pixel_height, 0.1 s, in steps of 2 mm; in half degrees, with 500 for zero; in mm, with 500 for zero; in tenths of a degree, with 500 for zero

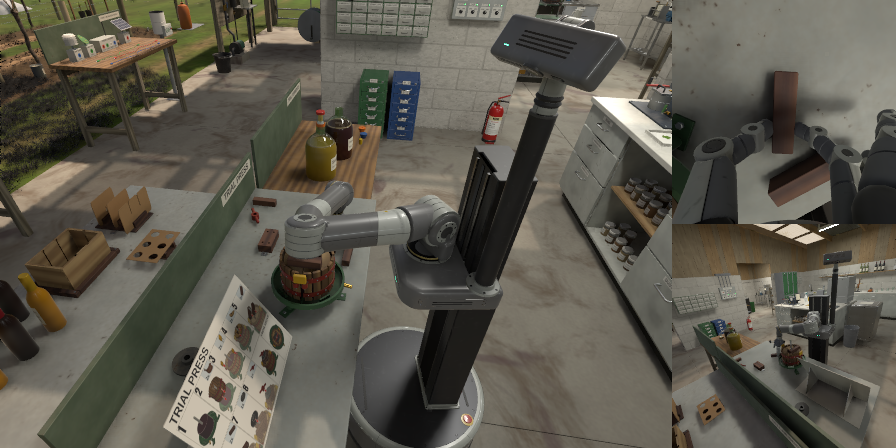R -20 995 1162, -14 98 15, 72 0 70, 24, tips 0 -25 175, 30 120 161, 0 22 177, -30 120 161. Base. Camera 1790, 1 61 79, 100 -1 0

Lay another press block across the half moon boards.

R327241405500500500485t500520493i500492506m500471487r500492506
